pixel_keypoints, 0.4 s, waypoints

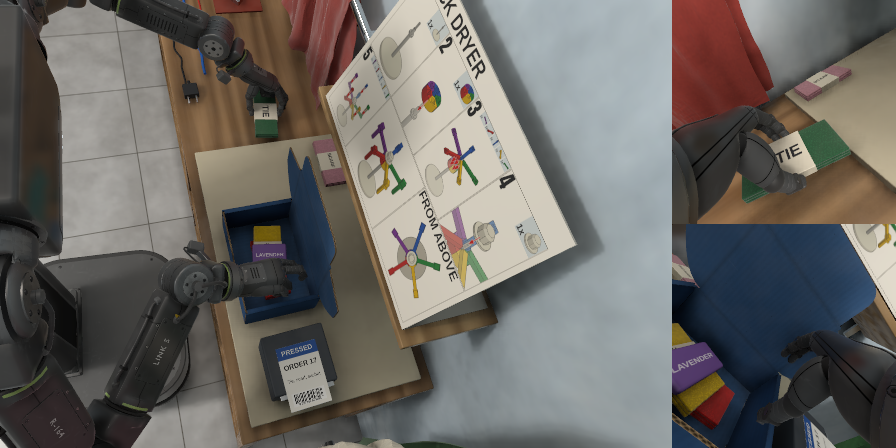R -105 108 961, 25 38 89, 91 -40 -8, 70, tips 13 -2 104, 20 81 105, 5 81 105, -8 34 55, -18 33 50. L -165 -266 1220, -8 69 72, -98 8 -18, 49, tips 12 -8 104, 20 -69 105, 5 -71 105, -8 -34 52, -17 -33 48. Base. Camera 1056, 18 -40 -90

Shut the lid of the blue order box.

R417554499419600500466570499t500500500i500500500m500500500r500500500l500500500 L423287445414359449437357448t502486499i499511499m500508499r500500497l500500498 B500500500
